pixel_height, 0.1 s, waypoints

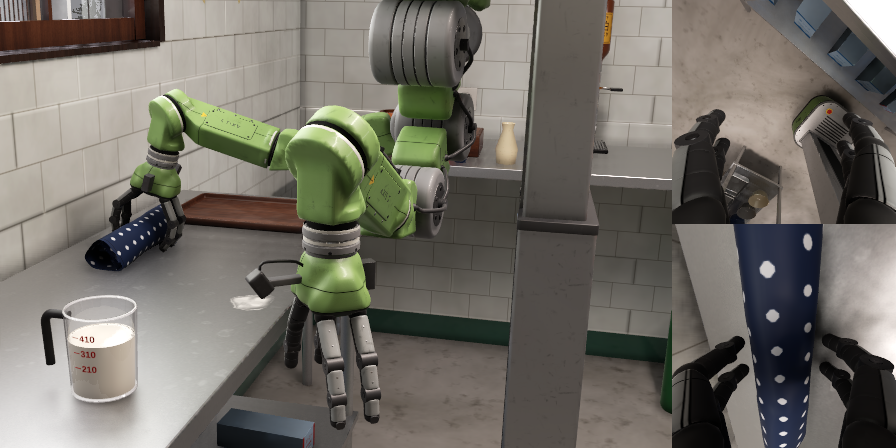R -374 455 1605, -27 96 6, 94 28 -22, 86, tips 18 -51 147, 18 51 147, -18 51 147, -18 -51 146. L -1 400 834, 0 100 0, -36 0 93, 126, tips 18 74 147, 18 -74 147, -18 -74 147, -18 74 147. Base. Camera 484, 0 26 97, 100 -2 0

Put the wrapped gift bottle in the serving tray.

R143232030500501500475t500514500i500488500m500488500r500513500 L328381084500500499500 B500501500
